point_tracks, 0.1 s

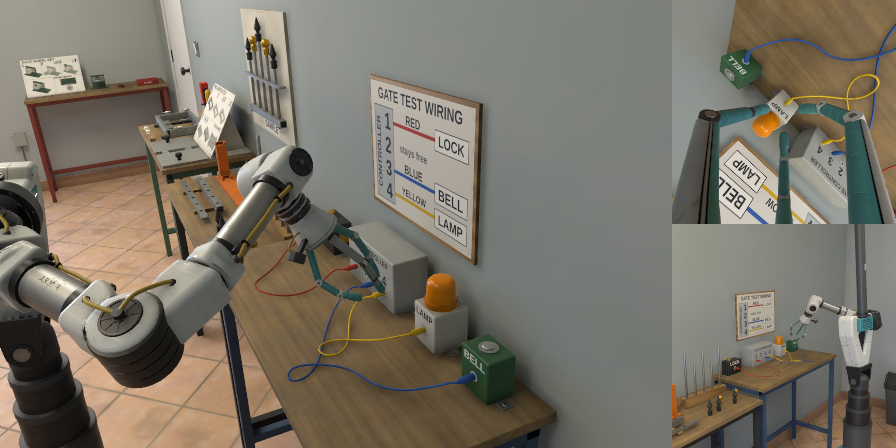R 65 117 1100, 64 67 38, -48 -4 88, 49, tips 0 -31 200, 27 16 199, -27 15 200. Base. Camera 720, -7 -92 -39
0: (328.7, 243.1, 1.054)
1: (379.5, 286.9, 1.070)
2: (360.0, 282.2, 1.130)
3: (0.000, -0.031, 0.200)
4: (0.027, 0.016, 0.199)
5: (-0.027, 0.015, 0.200)
base: (0.000, 0.000, 0.000)

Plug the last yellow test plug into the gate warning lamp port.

done
